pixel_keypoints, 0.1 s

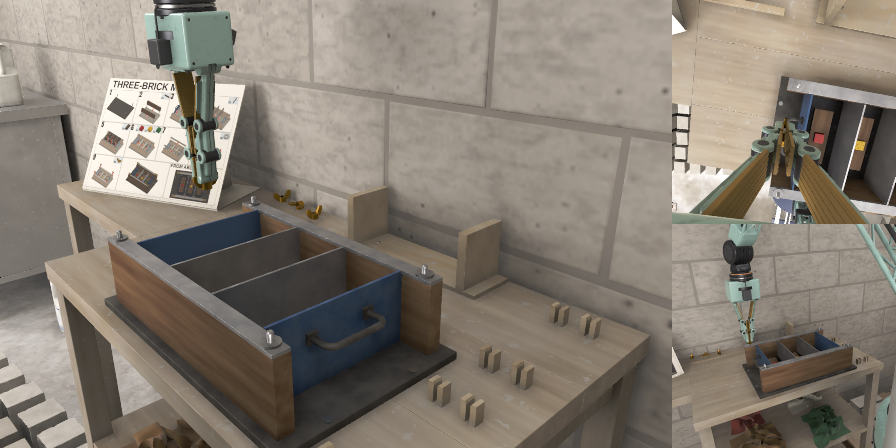R -215 -91 967, 3 93 37, 68 25 -69, 4. Base. Camera 448, -2 -94 -35

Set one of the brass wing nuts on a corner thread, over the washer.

R328305457333420455339423458 B500500500
